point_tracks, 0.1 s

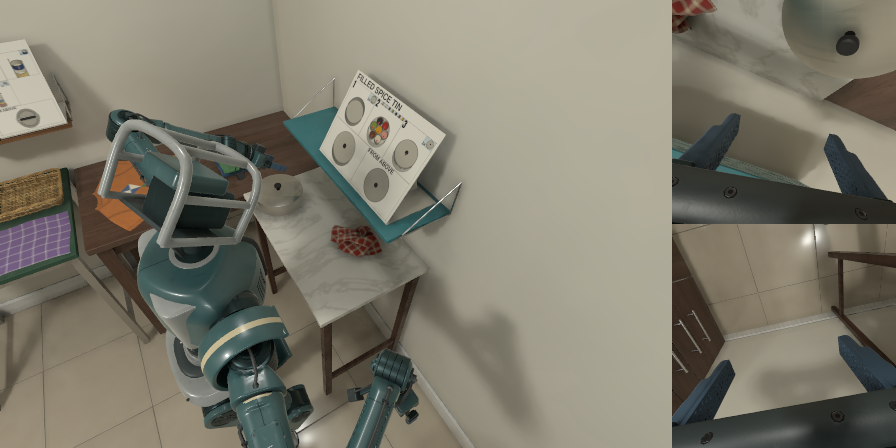R 135 396 830, 13 60 79, -51 -64 57, 110. L -225 -230 1353, 67 13 73, -60 -49 63, 90. Base. Camera 1084, 1 -67 -74
0: (392.6, 380.5, 0.735)
1: (410.6, 420.2, 0.793)
2: (376.8, 368.9, 0.867)
10: (248.8, 153.6, 1.265)
11: (268.6, 156.8, 1.387)
12: (282.8, 168.1, 1.318)
base: (0.000, 0.000, 0.000)

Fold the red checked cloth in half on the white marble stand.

0: (392.6, 380.6, 0.735)
1: (410.6, 420.2, 0.793)
2: (376.8, 368.9, 0.867)
10: (251.7, 144.2, 1.216)
11: (271.9, 149.2, 1.339)
12: (288.1, 156.8, 1.266)
